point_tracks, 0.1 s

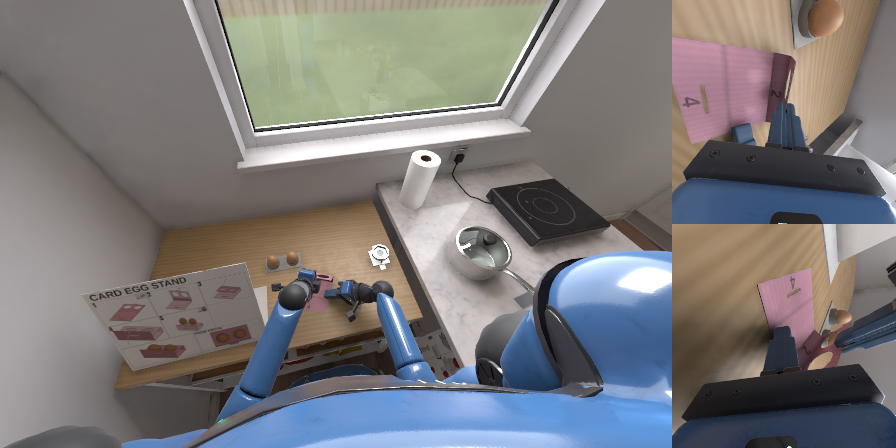R -30 266 849, -80 20 56, -55 -61 -57, 0. L -85 196 825, 14 -2 99, 17 -99 -4, 0. Base. Camera 1665, 0 -62 -78
0: (353.9, 292.3, 0.782)
1: (328.5, 294.4, 0.855)
2: (325.5, 292.1, 0.844)
10: (302.7, 285.9, 0.706)
11: (312.2, 273.5, 0.825)
12: (311.3, 278.9, 0.826)
base: (0.000, 0.000, 0.000)

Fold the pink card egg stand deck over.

0: (353.7, 292.7, 0.785)
1: (328.7, 294.9, 0.859)
2: (325.6, 292.7, 0.847)
10: (300.9, 294.8, 0.707)
11: (311.2, 276.9, 0.822)
12: (310.6, 282.0, 0.826)
